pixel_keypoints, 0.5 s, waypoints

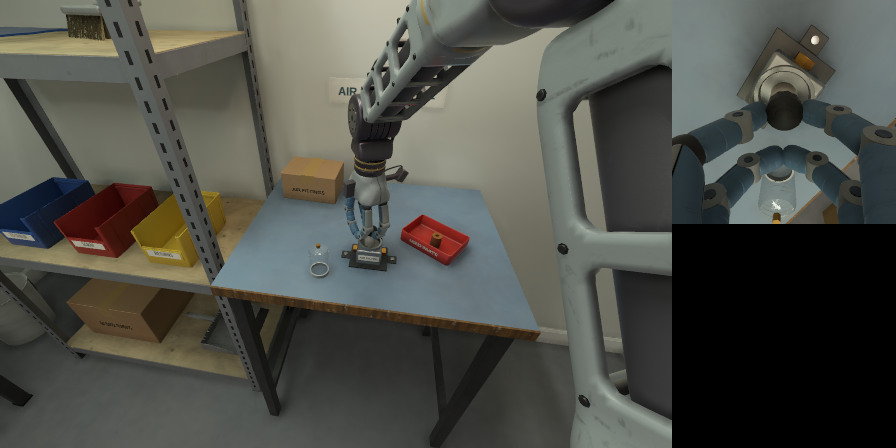R 63 14 652, -1 79 62, 44 56 -70, 21, tips 18 -18 147, 18 19 147, -18 5 143, -18 -7 143. Camera 505, 0 -79 -61

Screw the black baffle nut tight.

R533440493521503491538517496t500498500i500503500m500502500r500498500
